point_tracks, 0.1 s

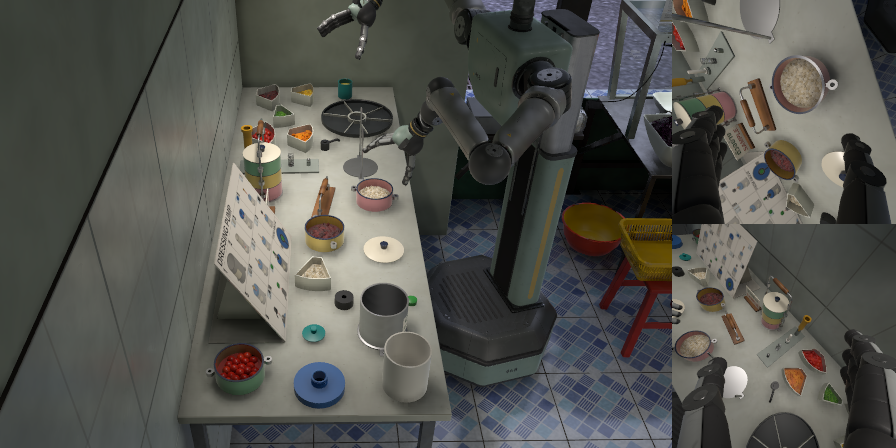R 16 -575 2152, -61 79 2, -76 -60 27, 126, tips 0 -75 145, 23 74 147, 0 74 147, -23 74 147. L 156 -181 2034, -49 55 67, 71 70 -5, 126, tips 0 76 145, 23 -74 147, 0 -74 147, -23 -74 147. Base. Camera 2086, 1 -79 -62
0: (363.3, 10.6, 2.150)
1: (357.8, 53.1, 2.133)
2: (322.6, 28.8, 2.172)
3: (0.000, -0.075, 0.145)
4: (0.023, 0.074, 0.147)
5: (0.000, 0.074, 0.147)
6: (-0.023, 0.074, 0.147)
10: (410.0, 136.6, 1.953)
11: (404.8, 179.2, 2.030)
12: (369.6, 145.3, 2.037)
13: (0.000, 0.076, 0.145)
14: (0.023, -0.074, 0.147)
15: (0.000, -0.074, 0.147)
16: (-0.023, -0.074, 0.147)
base: (0.000, 0.000, 0.000)

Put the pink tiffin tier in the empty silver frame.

0: (363.2, 10.5, 2.150)
1: (357.6, 53.0, 2.133)
2: (322.5, 28.7, 2.172)
10: (404.3, 133.0, 1.982)
11: (401.3, 178.8, 2.035)
12: (367.6, 146.6, 2.073)
